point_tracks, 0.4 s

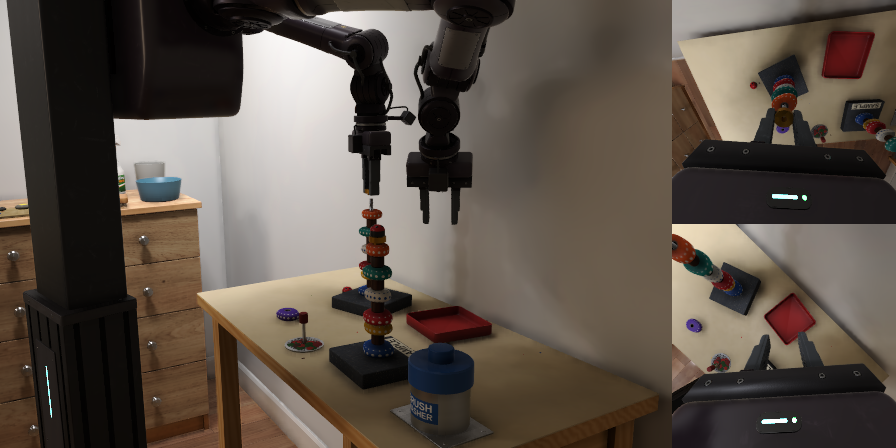R 190 -14 1180, 10 84 54, 98 2 -22, 40. L 74 -74 1358, 2 98 20, 30 18 -94, 25. Base. Camera 1214, -2 -98 -20
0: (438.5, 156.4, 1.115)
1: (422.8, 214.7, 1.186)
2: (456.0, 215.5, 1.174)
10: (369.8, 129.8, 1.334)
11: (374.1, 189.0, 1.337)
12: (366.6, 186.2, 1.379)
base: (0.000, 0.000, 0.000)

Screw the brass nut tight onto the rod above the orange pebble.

0: (438.8, 156.4, 1.115)
1: (422.9, 214.8, 1.186)
2: (456.2, 215.6, 1.174)
10: (370.1, 136.3, 1.336)
11: (372.2, 194.6, 1.351)
12: (368.9, 193.3, 1.369)
